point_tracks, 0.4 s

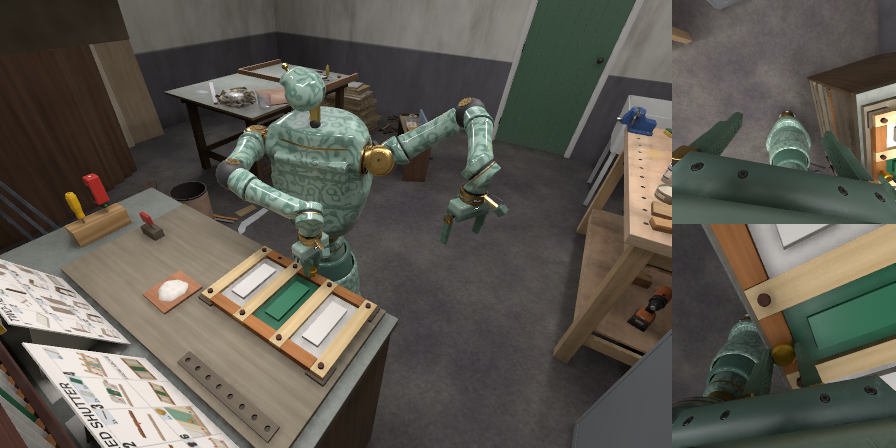R -77 143 1059, -1 79 61, -70 43 -58, 30. L 365 30 976, -2 80 61, -91 24 -34, 110. Base. Camera 827, 1 -80 -61
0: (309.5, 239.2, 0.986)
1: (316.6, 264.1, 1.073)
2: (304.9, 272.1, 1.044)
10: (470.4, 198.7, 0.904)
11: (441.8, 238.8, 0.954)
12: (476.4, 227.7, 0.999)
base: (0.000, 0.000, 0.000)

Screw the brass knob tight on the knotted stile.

0: (309.4, 239.2, 0.985)
1: (317.2, 268.7, 1.056)
2: (304.3, 267.8, 1.059)
10: (470.4, 198.8, 0.904)
11: (441.8, 238.9, 0.954)
12: (476.4, 227.8, 0.999)
